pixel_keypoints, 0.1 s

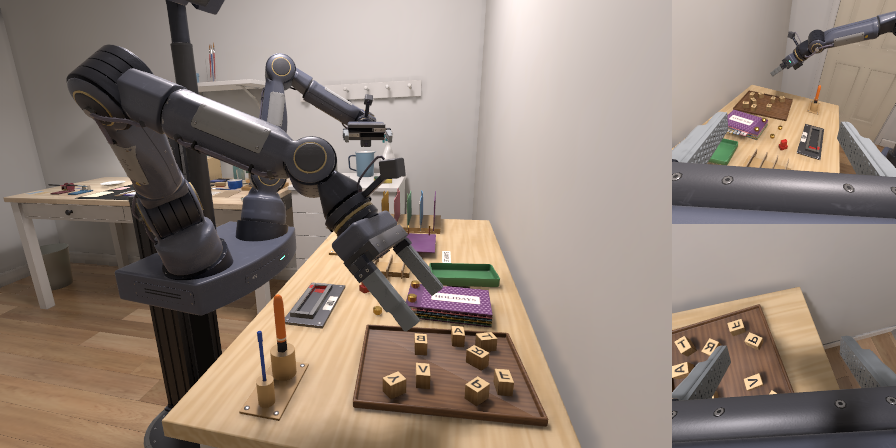R 106 95 476, 62 76 -18, -46 17 -87, 110. L 91 -242 1070, 0 43 -90, -100 0 0, 110. Base. Camera 1172, -4 -96 -28

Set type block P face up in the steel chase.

R533507529596594541567653557 L528358500508371500554371500 B500500500
